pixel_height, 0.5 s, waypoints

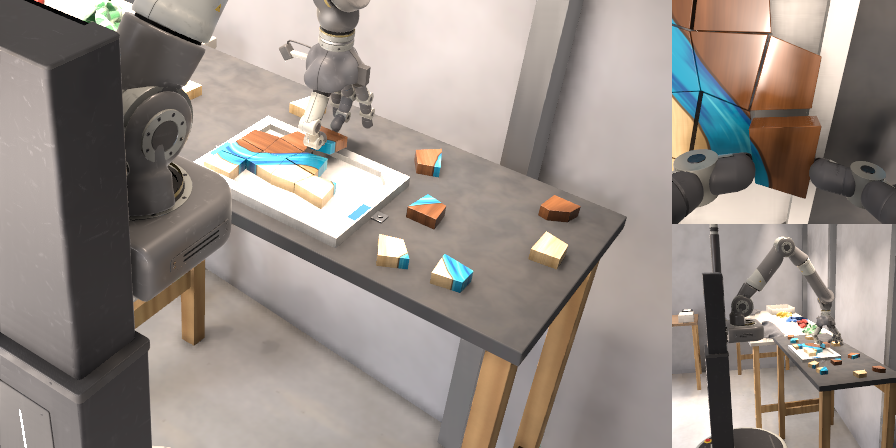R 62 866 1443, 1 100 -1, 48 0 88, 37, tips 0 -32 158, 30 94 176, 0 28 160, -30 96 176. Base. Camera 926, 5 59 81, 100 -9 0

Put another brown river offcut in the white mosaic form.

R324142046499500499485t500506497i500500500m500490495r500500500 B500500500
